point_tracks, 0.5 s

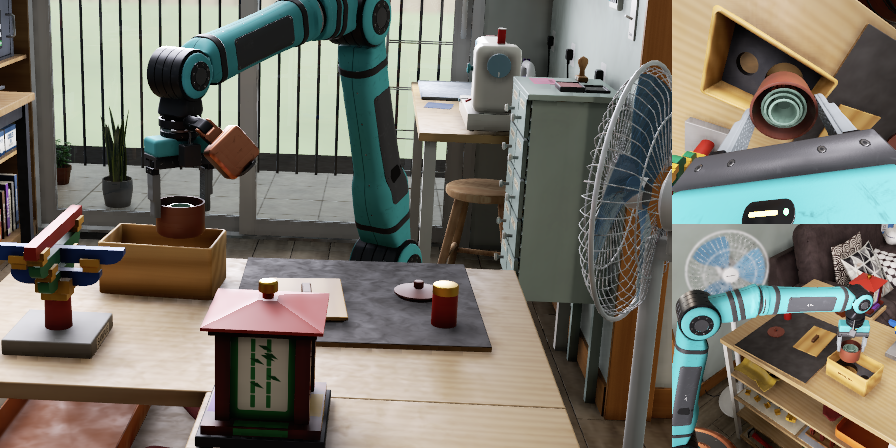R -261 -29 1844, -3 96 26, 82 -13 56, 82. Camera 613, 3 -96 -27
0: (179.1, 135.2, 1.812)
1: (152.1, 209.4, 1.816)
2: (206.4, 202.1, 1.873)

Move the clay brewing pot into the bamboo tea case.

0: (179.2, 172.8, 1.829)
1: (155.4, 245.7, 1.835)
2: (203.6, 238.2, 1.886)
